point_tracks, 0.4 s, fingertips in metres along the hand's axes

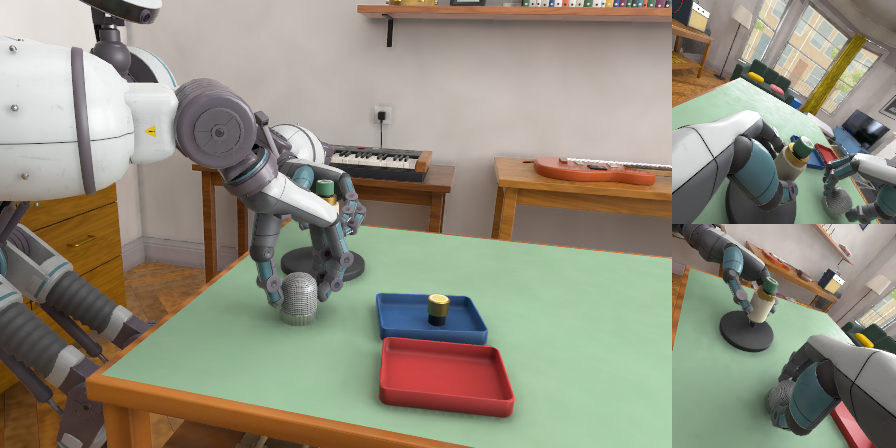R -51 84 690, -2 96 29, 83 -14 53, 39, tips 22 28 153, 30 86 154, 6 88 154. L -21 -5 855, 1 68 -73, -100 -2 -3, 39, tips 23 -29 153, 31 -88 155, 7 -89 154. Camera 323, 3 -96 -29
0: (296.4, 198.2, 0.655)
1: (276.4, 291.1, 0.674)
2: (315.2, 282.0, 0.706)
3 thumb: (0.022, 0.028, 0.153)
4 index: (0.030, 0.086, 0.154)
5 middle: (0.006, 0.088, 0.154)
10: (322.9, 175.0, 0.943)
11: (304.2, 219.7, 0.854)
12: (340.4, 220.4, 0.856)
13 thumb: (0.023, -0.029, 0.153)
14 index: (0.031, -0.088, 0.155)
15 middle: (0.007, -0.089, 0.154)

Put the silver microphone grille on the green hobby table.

0: (297.9, 200.8, 0.656)
1: (275.9, 293.5, 0.674)
2: (316.1, 284.3, 0.707)
3 thumb: (0.022, 0.027, 0.153)
4 index: (0.030, 0.088, 0.154)
5 middle: (0.006, 0.089, 0.154)
10: (322.9, 178.1, 0.945)
11: (308.6, 223.2, 0.857)
12: (335.6, 224.0, 0.858)
13 thumb: (0.023, -0.065, 0.141)
14 index: (0.029, -0.061, 0.147)
15 middle: (0.006, -0.074, 0.150)
